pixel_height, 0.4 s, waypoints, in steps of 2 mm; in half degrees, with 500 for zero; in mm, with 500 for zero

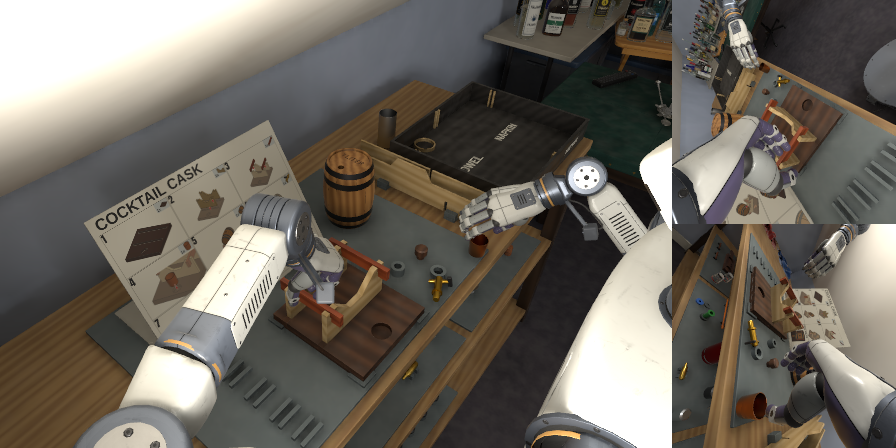R 305 731 805, -34 87 37, -91 -19 -37, 62, tips 15 8 124, 21 85 125, 4 85 125, -12 86 122, -27 88 109. L -50 643 557, -33 94 8, -77 -22 -60, 28, tips 15 -25 124, 21 -68 125, 4 -68 125, -13 -69 122, -28 -71 109. Camera 1653, 0 66 75, 100 0 0

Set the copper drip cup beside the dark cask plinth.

R491237448523485487500t500500500i500500500m500500500r500500500l500500500 L305294505499500500499t501500500i500500500m500500500r500500500l500500500
